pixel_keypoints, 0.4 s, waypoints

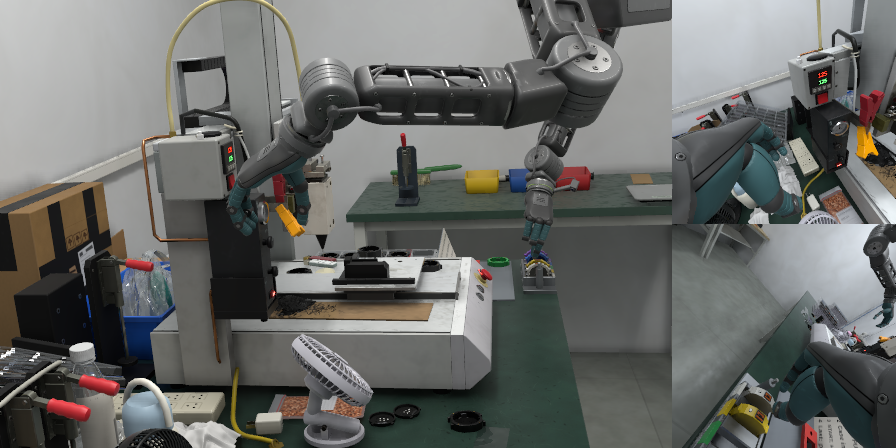R 464 65 1861, -18 96 20, -17 17 -97, 7, tips 15 31 124, 16 63 125, 7 43 73, -10 40 65. L -87 -9 1161, 12 83 54, 99 -3 -17, 60, tips 15 -9 125, 21 -84 125, 5 -84 125, -13 -85 122. Base. Camera 629, -7 -97 -24

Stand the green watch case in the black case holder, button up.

R706462501695533503696538500t500492500i499507500m500500501r500500500 L426380500467487500411490500t500500500i500500500m500500500r500500500 B500500500
